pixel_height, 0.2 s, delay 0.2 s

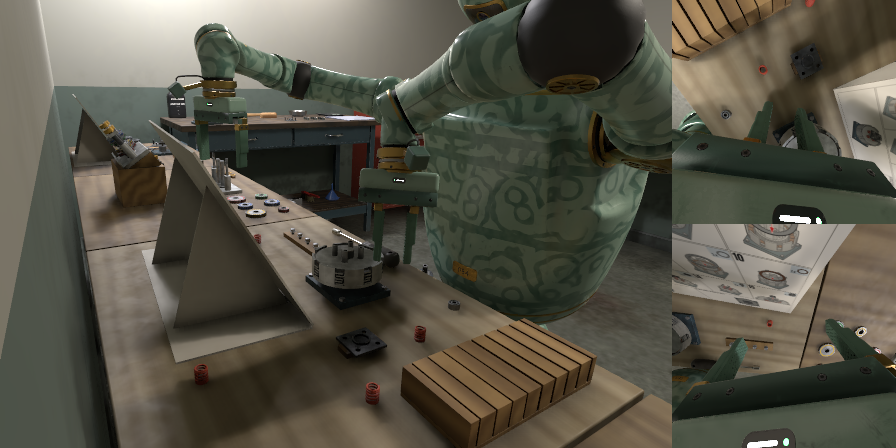R -231 153 894, -1 100 0, -79 -1 62, 110. L 88 238 591, -6 96 -27, -99 -2 14, 32. Base. Camera 342, 1 31 95, 100 -2 0

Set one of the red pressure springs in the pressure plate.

R221157189 L418293068480549506500
